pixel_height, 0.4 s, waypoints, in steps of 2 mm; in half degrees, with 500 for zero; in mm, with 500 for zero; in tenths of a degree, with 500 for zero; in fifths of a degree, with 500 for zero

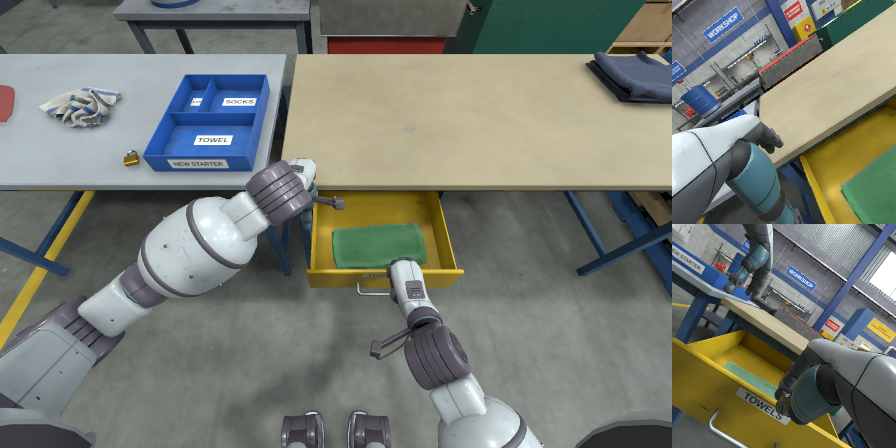R 149 662 251, 0 90 43, 0 -43 90, 0, tips 21 50 153, 30 65 155, 6 63 154. L -73 555 423, 0 99 14, 0 14 -99, 119, tips 21 13 152, 30 -130 154, 6 -130 155. Base. Head 0 58. Camera 1439, 0 85 53, 100 0 0

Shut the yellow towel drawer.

R386289366507500500500t501502499i500498500m500500500 L307198442t500500500i500500500m500500500 B500500500 E501500
